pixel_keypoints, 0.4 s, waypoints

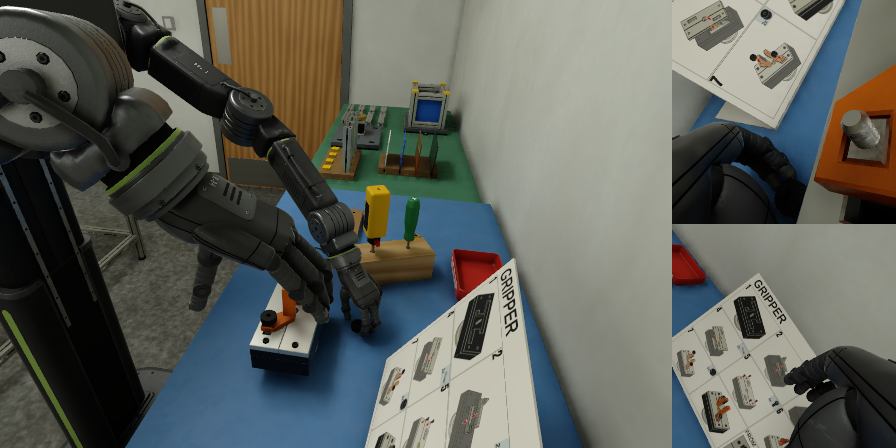R -64 62 326, -3 86 51, 99 -3 10, 81, tips 13 -10 103, 18 89 104, 3 90 105, -11 90 102, -24 88 86. L 40 192 760, -2 86 51, -65 -40 64, 36, tips 12 -15 105, 20 -64 105, 5 -64 106, -9 -34 56, -19 -34 49. Base. Camera 570, 3 -86 -51

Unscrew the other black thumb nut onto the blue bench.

R410408501t500500500i500500500m500500500r500500500l500500500 L502477365499556383513578374t500499500i499501500m500501500r500500500l501501502 B500500500
